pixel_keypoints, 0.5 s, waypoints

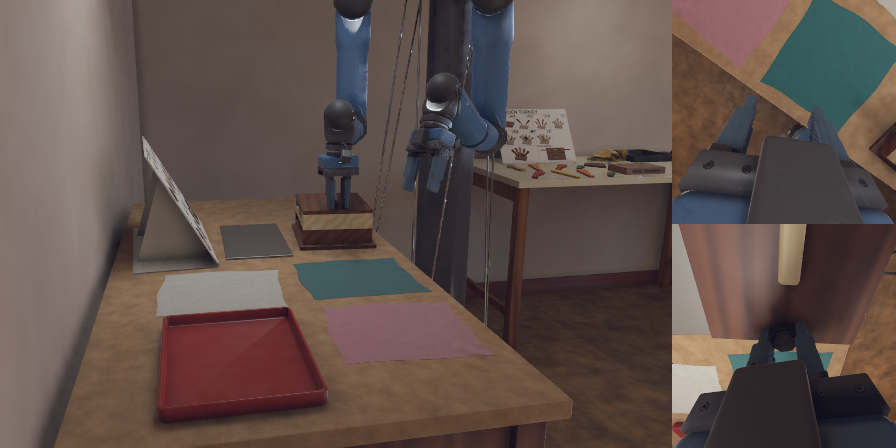R 5 -54 1642, -2 97 24, 92 -8 38, 28. L 183 -84 1392, -25 96 -14, -62 -5 79, 64. Base. Camera 460, 1 -97 -24

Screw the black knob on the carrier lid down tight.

R502398500489468498512466502 L595364500 B500500500
